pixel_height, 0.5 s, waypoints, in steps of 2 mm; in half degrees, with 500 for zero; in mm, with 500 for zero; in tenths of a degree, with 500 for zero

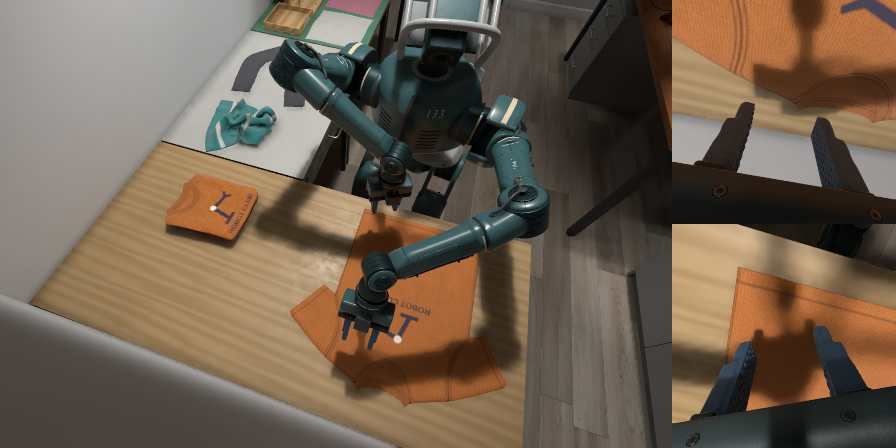R 146 800 516, 0 100 -1, 99 0 17, 50. L 59 795 156, -15 89 -43, 94 -1 -34, 50. Base. Camera 1673, 1 87 50, 100 -1 0

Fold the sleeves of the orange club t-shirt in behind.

R388209428500529500500 L352345428498499500500 B500500500
